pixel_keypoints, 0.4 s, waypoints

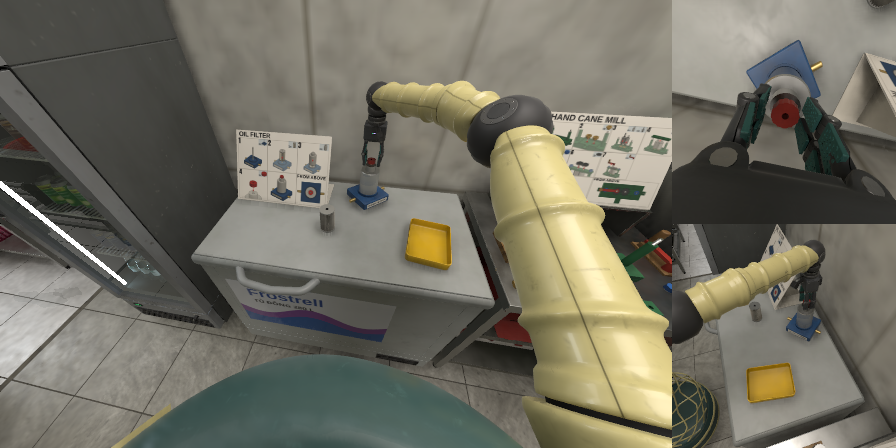R 147 -263 912, 1 71 70, -98 -15 16, 44. Camera 654, 0 -71 -70

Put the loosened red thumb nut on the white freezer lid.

R538357500541408478529396519
